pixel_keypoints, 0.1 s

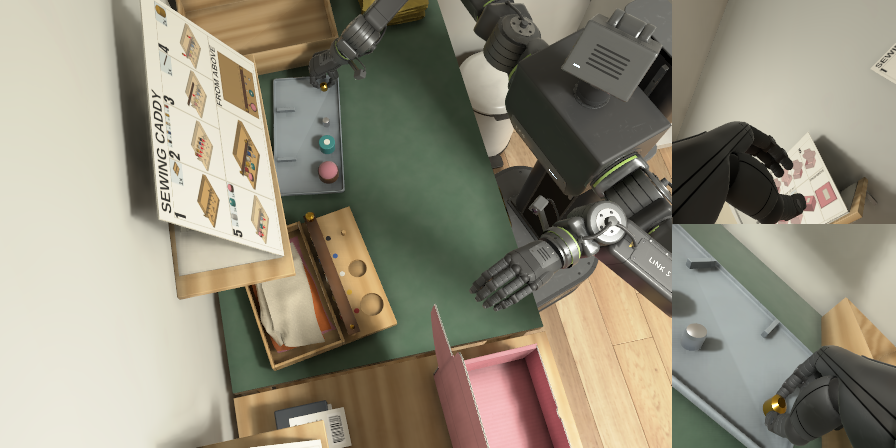R -31 -355 1678, 4 35 93, -100 7 2, 6, tips 13 26 104, 13 53 105, 5 37 54, -8 33 49, -18 34 44. L 221 99 989, -69 62 38, 49 2 87, 26, tips 13 -20 104, 18 -59 105, 4 -59 105, -11 -60 102, -23 -61 92. Base. Camera 1458, -4 -36 -93

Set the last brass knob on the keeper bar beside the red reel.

R484245490490287491483288491t501508498i501491497m500500500r500500500l500500500 L708524500649595498641598502t500500500i500500500m500500500r500501499l500500500 B500500500
